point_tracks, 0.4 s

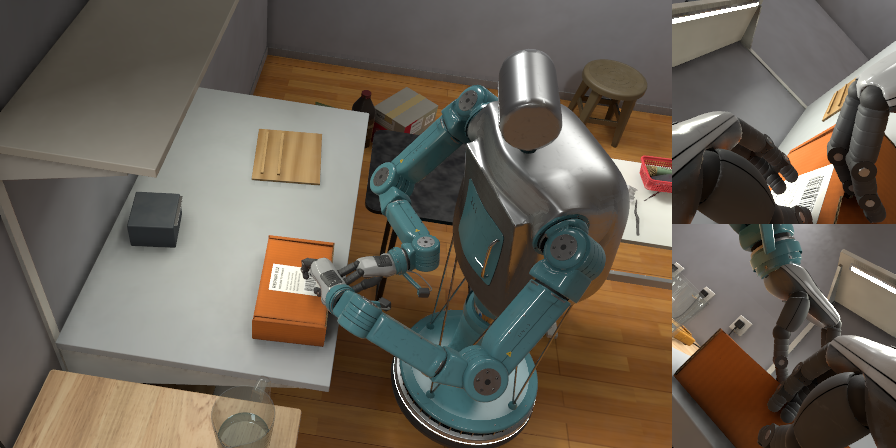R 12 157 1513, -75 60 28, -56 -37 -74, 14, tips 15 32 125, 21 61 126, 4 61 125. L -49 130 1467, -34 26 90, 39 91 -11, 24, tips 15 -28 125, 21 -67 125, 4 -66 125. Base. Camera 2054, 10 -68 -73
0: (380.1, 260.6, 1.480)
1: (344.1, 292.8, 1.525)
2: (335.9, 288.4, 1.500)
3: (0.015, 0.032, 0.125)
4: (0.021, 0.061, 0.126)
5: (0.004, 0.061, 0.125)
10: (331.5, 270.4, 1.358)
11: (317.2, 289.9, 1.464)
12: (309.6, 271.9, 1.469)
13: (0.015, -0.028, 0.125)
14: (0.021, -0.067, 0.125)
15: (0.004, -0.066, 0.125)
base: (0.000, 0.000, 0.000)

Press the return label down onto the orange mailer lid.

0: (379.8, 260.6, 1.480)
1: (343.8, 292.9, 1.526)
2: (335.5, 288.4, 1.500)
4: (0.021, 0.060, 0.126)
5: (0.004, 0.063, 0.126)
10: (307.6, 250.3, 1.369)
11: (295.7, 271.5, 1.475)
12: (287.9, 252.7, 1.480)
13: (0.015, -0.026, 0.124)
